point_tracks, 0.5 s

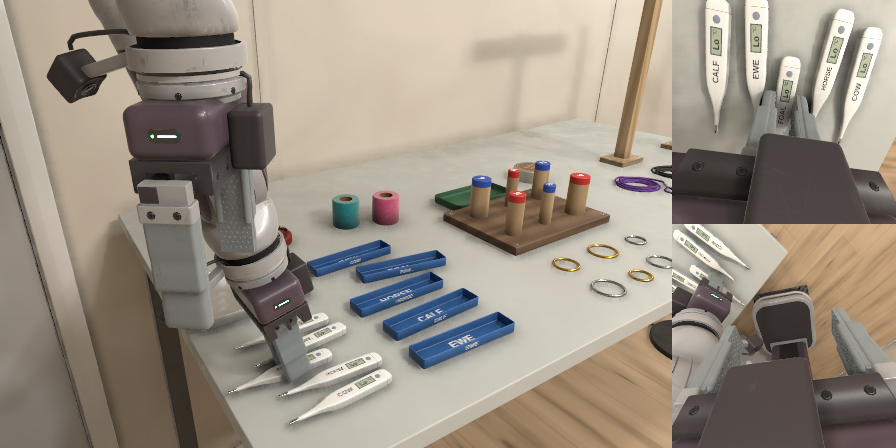R -85 31 371, 2 91 41, -12 40 -91, 94. L -50 149 578, 23 84 49, 50 33 -80, 19. Camera 1168, -2 -91 -41
0: (192.9, 95.7, 0.322)
1: (238.5, 233.2, 0.422)
2: (184.3, 312.0, 0.319)
10: (257.3, 271.1, 0.520)
11: (297.6, 367.3, 0.563)
12: (282.5, 348.5, 0.594)

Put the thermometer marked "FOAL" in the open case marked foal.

0: (193.0, 95.8, 0.322)
1: (238.7, 233.2, 0.423)
2: (184.5, 312.0, 0.319)
10: (257.3, 270.7, 0.519)
11: (296.8, 366.0, 0.564)
12: (283.2, 349.0, 0.592)
